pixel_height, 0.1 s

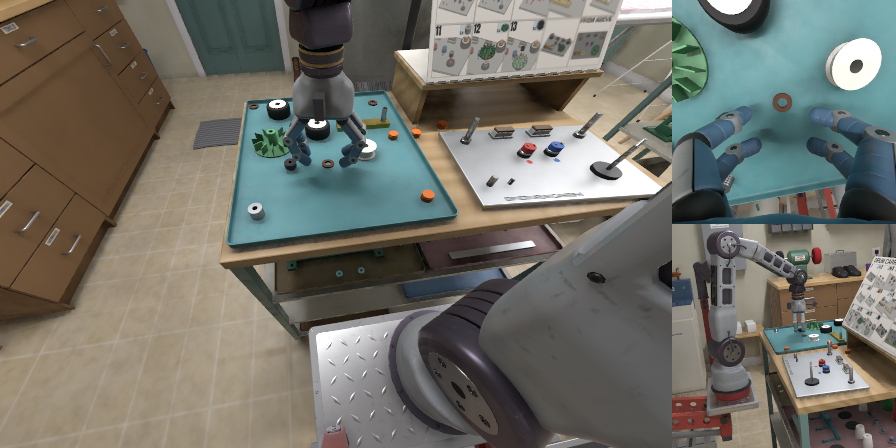R -18 280 356, 1 100 -1, 99 -1 -10, 61, tips 18 -43 145, 18 34 136, -18 33 134, -18 -34 136. Base. Camera 317, 0 81 58, 100 0 0

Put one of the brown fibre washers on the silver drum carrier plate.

R326157037500500500484t500508489i500490495m500492497r500509495 B500500500
